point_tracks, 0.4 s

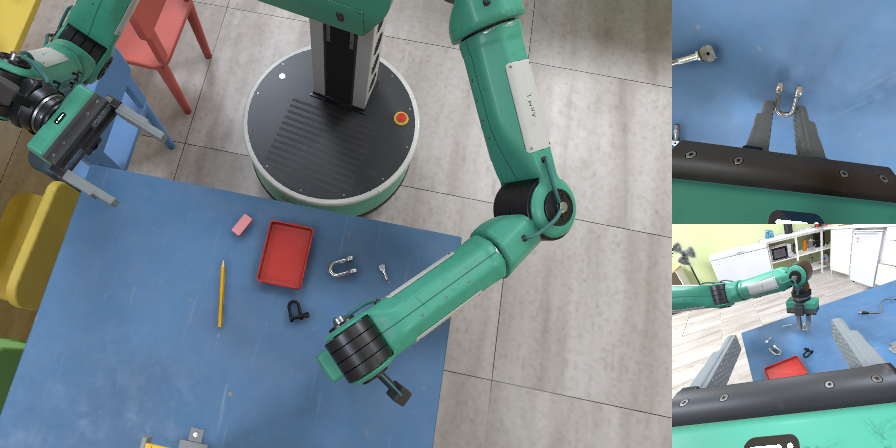R -279 -80 683, 85 52 0, -51 83 -24, 100. L 25 218 870, -2 24 97, -82 55 -16, 23. Camera 1727, 1 -27 -96
0: (58.0, 119.4, 0.683)
1: (158.1, 131.0, 0.698)
2: (105.1, 200.6, 0.669)
10: (353.3, 347.8, 0.753)
11: (339.1, 354.6, 0.867)
12: (359.1, 340.1, 0.873)

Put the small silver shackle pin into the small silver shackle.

0: (108.7, 130.2, 0.701)
1: (202.2, 152.9, 0.721)
2: (153.7, 211.4, 0.699)
10: (357.4, 357.3, 0.717)
11: (343.2, 348.3, 0.835)
12: (351.7, 339.8, 0.837)
